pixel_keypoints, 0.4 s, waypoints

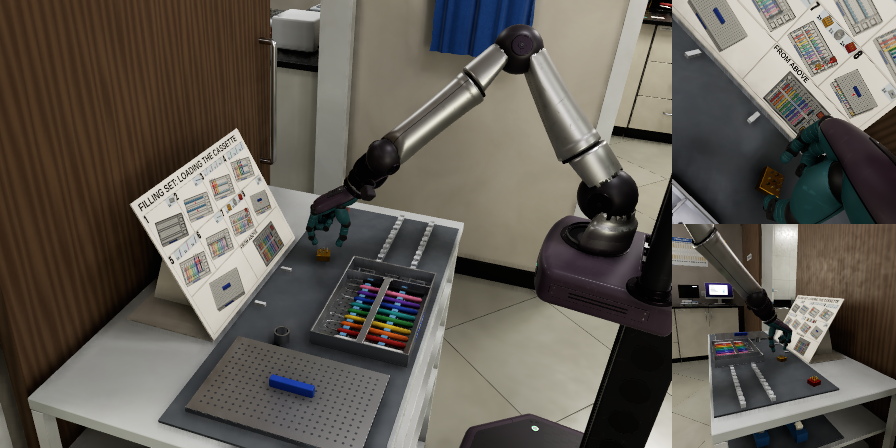R -21 38 1436, -4 88 48, -100 -8 5, 24, tips 15 19 124, 15 74 125, 6 44 74, -10 40 66, -22 39 59. Base. Camera 1646, 5 -87 -48

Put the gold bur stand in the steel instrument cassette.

R490471518496539518479538517t500499500i500500500m500500500r500500500l500500500 B500500500
